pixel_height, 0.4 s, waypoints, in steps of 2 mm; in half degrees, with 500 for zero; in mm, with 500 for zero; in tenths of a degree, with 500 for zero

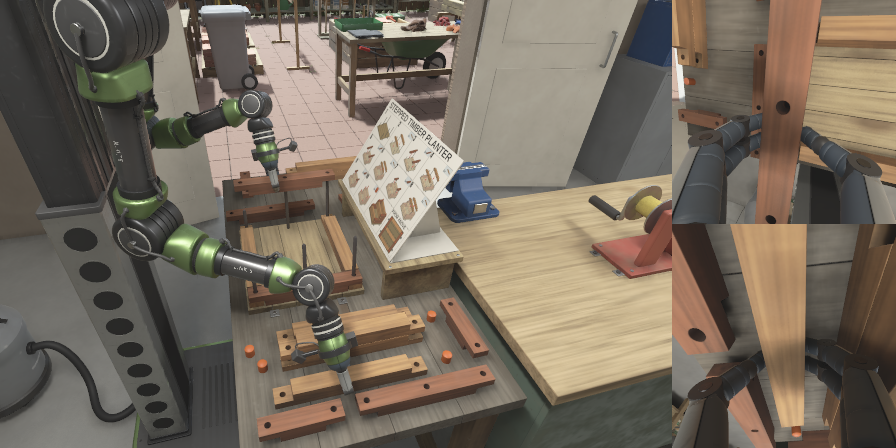R 25 776 516, 20 98 5, -25 0 97, 31, tips 0 -24 144, 12 25 147, -12 25 147. L -176 612 1057, 6 96 27, 26 25 -93, 32, tips 0 25 144, 12 -25 146, -12 -25 146. Base. Camera 1626, 0 59 81, 100 -1 0

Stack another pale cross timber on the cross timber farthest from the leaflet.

R344377425500500500485t500533484i500471488m500473489 L276201472499500499485t500469486i500527489m500526489 B500500500
